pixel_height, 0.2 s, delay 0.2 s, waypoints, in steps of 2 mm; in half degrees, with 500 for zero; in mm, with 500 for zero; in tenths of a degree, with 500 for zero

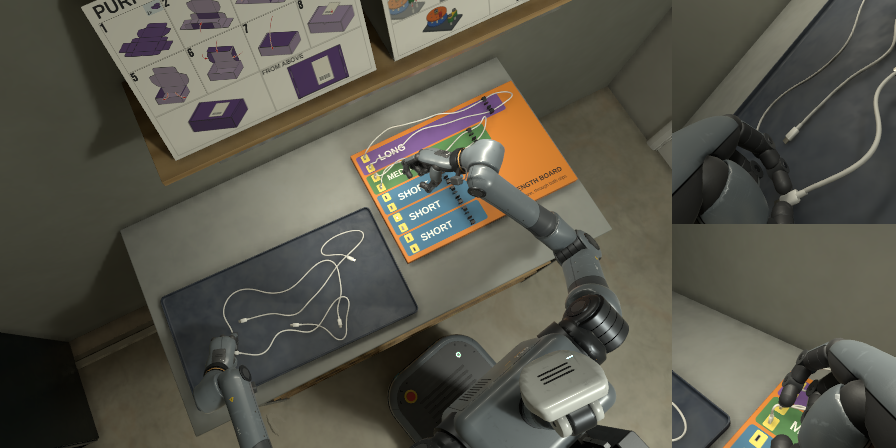R 140 1331 514, -38 86 -34, -66 1 75, 13, tips 17 26 107, 26 67 109, 6 43 75, -13 40 67. L -360 1479 83, -5 100 1, 10 1 -99, 0, tips 17 -34 107, 25 -55 109, 6 -44 66, -13 -41 58. Base. Camera 1508, -5 96 29, 100 5 0

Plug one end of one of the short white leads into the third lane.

R415181089500500500500t500500500i500500500m500500500r500500499 L234341050502494490501t502489495i499511494m500500499r500500499 B500500500
